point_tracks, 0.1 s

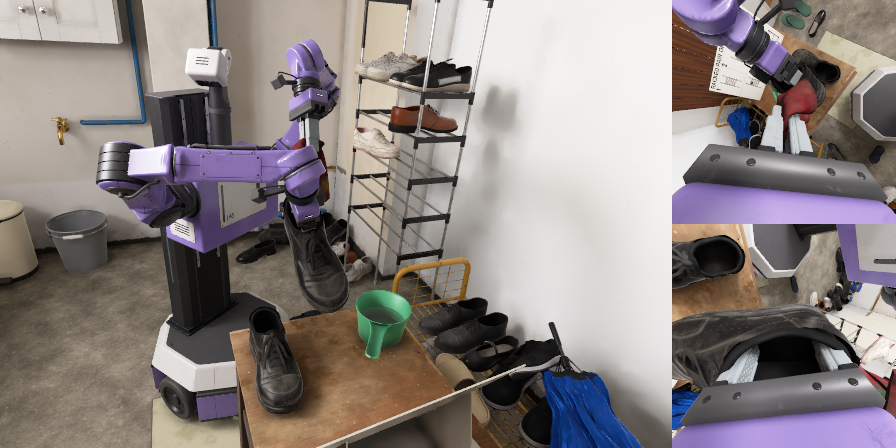R -77 -2 946, -5 50 87, -34 -82 45, 74. L -60 -176 938, 6 100 -7, -61 9 79, 10. Base. Camera 1277, 6 -90 -43
0: (300.8, 193.3, 0.842)
1: (308.1, 239.3, 0.924)
2: (295.7, 205.9, 0.967)
10: (306.4, 95.9, 0.946)
11: (305.6, 148.1, 0.950)
12: (312.9, 145.0, 0.926)
base: (0.000, 0.000, 0.000)

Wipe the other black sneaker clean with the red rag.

0: (300.6, 192.6, 0.841)
1: (309.5, 242.5, 0.919)
2: (294.4, 202.2, 0.971)
10: (306.1, 115.4, 0.958)
11: (305.8, 166.7, 0.959)
12: (312.1, 164.4, 0.939)
